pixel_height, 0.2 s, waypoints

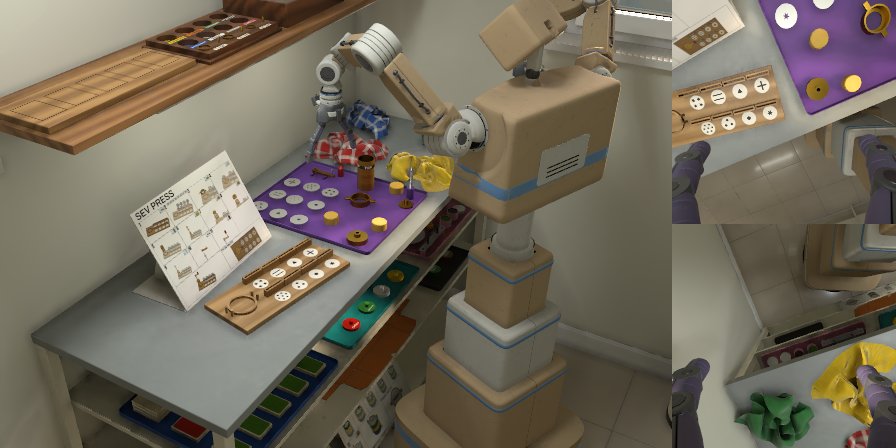R 612 1007 2378, 0 100 0, -80 0 -60, 126, tips 0 -74 146, 0 74 147. L -16 944 1886, 0 100 0, 80 0 60, 126, tips 0 75 146, 0 -74 147. Base. Camera 1285, 0 53 85, 100 0 0

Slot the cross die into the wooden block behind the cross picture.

R519100277 L330150340500500500500 B512507442
